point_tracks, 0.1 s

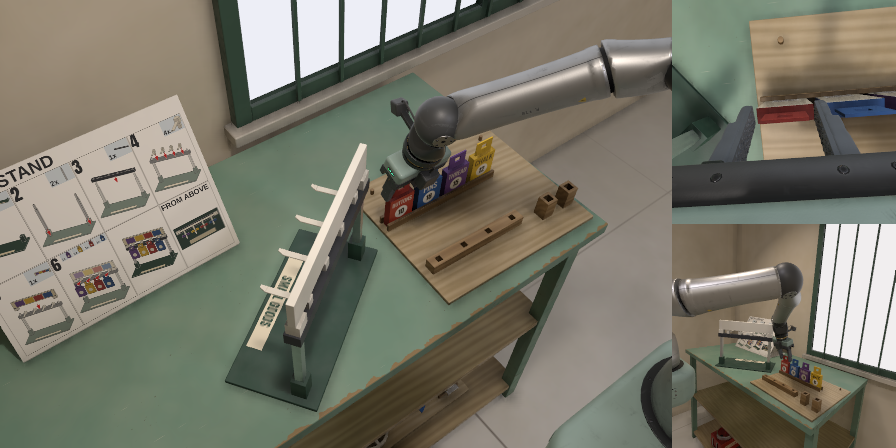R 120 -68 1206, -18 40 90, 83 -42 35, 54. Camera 980, 0 -65 -76
0: (419.0, 153.9, 1.098)
1: (383.7, 194.3, 1.193)
2: (415.9, 178.1, 1.219)

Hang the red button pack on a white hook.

0: (419.0, 154.2, 1.100)
1: (383.7, 194.5, 1.195)
2: (415.9, 178.3, 1.221)
